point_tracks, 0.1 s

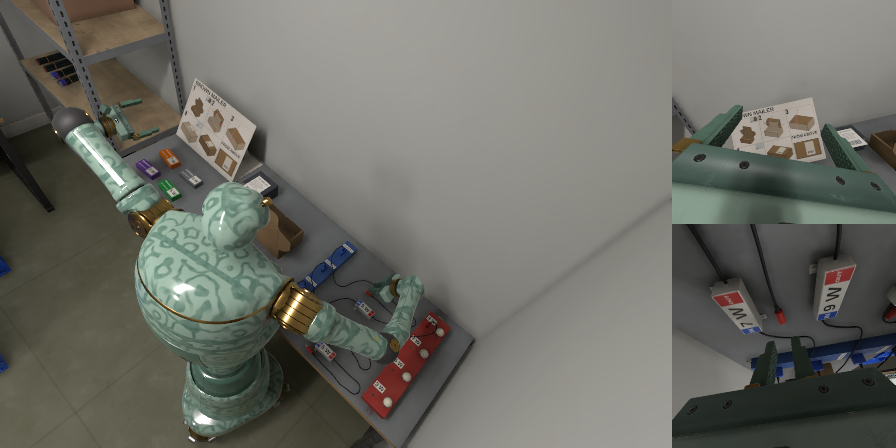R 150 253 1515, -58 13 81, -63 56 -54, 21. L -683 -391 1386, 71 -43 56, 52 85 0, 110. Base. Camera 1394, 17 -58 -80
0: (394.2, 287.1, 1.418)
1: (375.9, 283.7, 1.526)
2: (369.9, 290.5, 1.504)
10: (111.6, 124.5, 1.320)
11: (155.3, 130.2, 1.386)
12: (136.5, 99.5, 1.386)
base: (0.000, 0.000, 0.000)

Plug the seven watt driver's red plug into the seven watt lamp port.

0: (393.0, 288.6, 1.430)
1: (374.7, 285.2, 1.537)
2: (368.9, 292.1, 1.515)
10: (111.7, 124.5, 1.320)
11: (155.4, 130.2, 1.386)
12: (136.6, 99.5, 1.386)
